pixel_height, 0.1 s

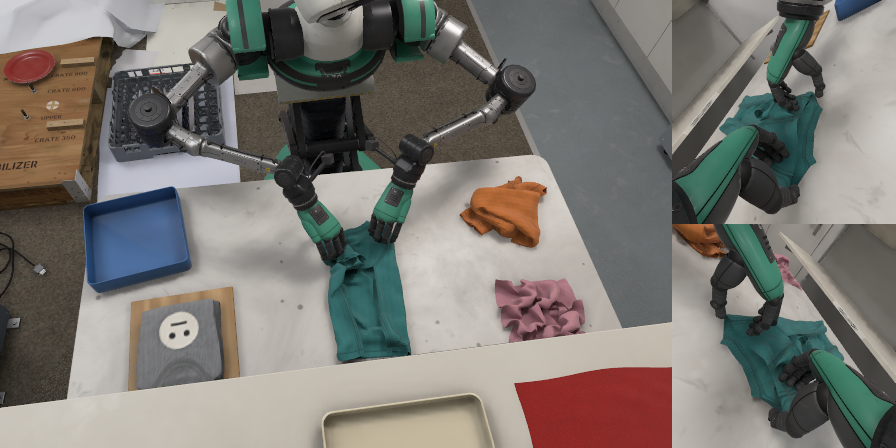R -1 1075 623, 0 100 -1, 71 -1 -70, 40, tips 15 19 124, 21 74 125, 4 74 125, -13 75 122, -27 77 109. L 132 1071 669, 0 100 1, 49 -1 87, 40, tips 15 -19 124, 21 -74 126, 4 -74 126, -13 -75 122, -28 -76 110. Base. Camera 1093, 1 85 53, 100 -2 0

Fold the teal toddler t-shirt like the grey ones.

R327242014501500501496t500504500i500499500m500499500r500494500l500495500 L380226020500500500494t500495499i500503499m500502499r500507500l500506500 B500500500
